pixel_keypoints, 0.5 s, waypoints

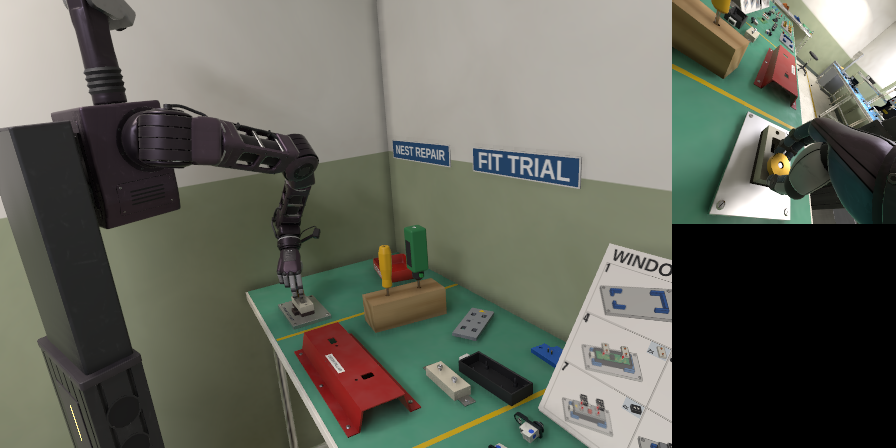R -101 182 1198, 11 95 28, 3 28 -96, 22, tips 13 22 105, 21 56 105, 6 57 106, -8 36 47, -18 35 43. Base. Camera 549, -11 -95 -28

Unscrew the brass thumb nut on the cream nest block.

R456536501457598488466599512t502518494i498491497m500491496r500500500l500499500 B500500500
